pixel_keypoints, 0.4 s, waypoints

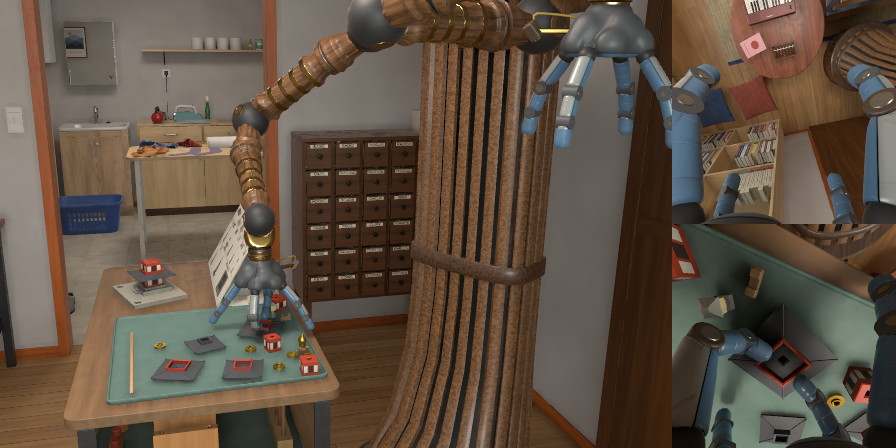R -195 261 1742, -1 97 25, -13 25 -96, 44, tips 0 -33 163, 128 0 170, 0 30 163, -130 0 170. L 392 -141 1003, -1 97 25, -72 -18 67, 195, tips 0 110 179, 110 0 179, 0 -110 179, -110 0 179. Base. Camera 721, 1 -97 -25

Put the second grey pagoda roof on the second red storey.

R424563495427623491422634499t500505497i487500507m500492496r501500501 L766236501693351501833368501 B500500500
